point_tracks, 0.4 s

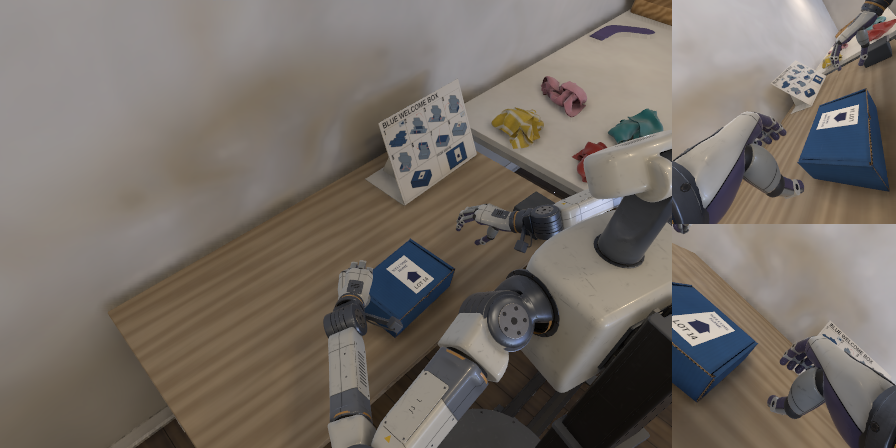R 382 29 1397, -34 47 81, -76 -65 5, 51, tips 15 14 124, 21 79 125, 4 80 125, -13 80 122, -28 82 109. L 68 166 1214, 8 29 95, -17 95 -27, 74, tips 15 -2 124, 21 -91 126, 4 -92 125, -13 -92 122, -26 -90 109. Base. Camera 1169, 1 -70 -72
0: (493.9, 212.6, 1.300)
1: (478.0, 241.0, 1.396)
2: (458.8, 225.0, 1.399)
3: (0.015, 0.014, 0.124)
4: (0.021, 0.079, 0.125)
5: (0.004, 0.080, 0.125)
6: (-0.013, 0.080, 0.122)
7: (-0.028, 0.082, 0.109)
10: (360.9, 281.3, 1.099)
11: (359.4, 308.5, 1.201)
12: (365.4, 271.2, 1.227)
13: (0.015, -0.002, 0.124)
14: (0.021, -0.091, 0.126)
15: (0.004, -0.092, 0.125)
16: (-0.013, -0.092, 0.122)
17: (-0.026, -0.090, 0.109)
base: (0.000, 0.000, 0.000)

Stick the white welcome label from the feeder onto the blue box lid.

done
